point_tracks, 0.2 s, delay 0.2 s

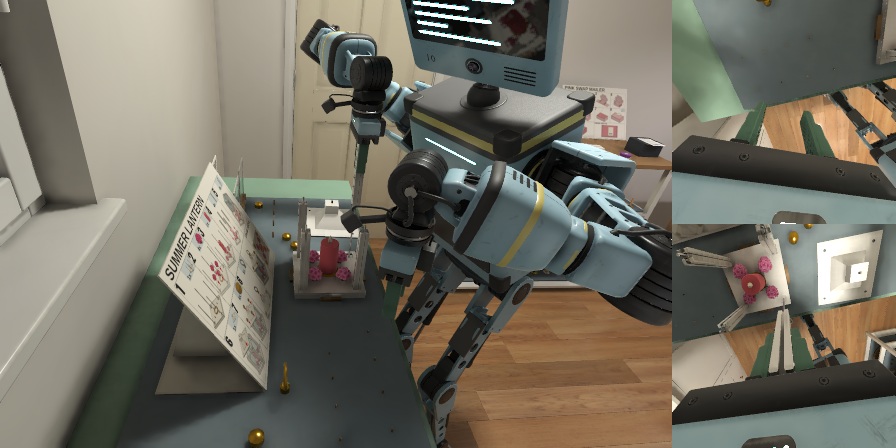R 56 -138 949, -8 85 52, -12 -52 85, 20. L 93 120 640, -8 86 51, 35 -45 82, 47. Base. Camera 1514, 8 -86 -51
0: (364.9, 114.3, 0.887)
1: (360.2, 168.1, 0.932)
2: (357.4, 161.4, 0.966)
10: (406.2, 234.7, 0.579)
11: (397.8, 285.8, 0.667)
12: (388.0, 311.3, 0.612)
base: (0.000, 0.000, 0.000)

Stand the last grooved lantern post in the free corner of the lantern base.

0: (361.0, 145.2, 0.924)
1: (356.4, 194.5, 0.974)
2: (354.5, 189.2, 0.998)
10: (406.1, 234.7, 0.578)
11: (397.7, 285.9, 0.667)
12: (387.8, 311.4, 0.612)
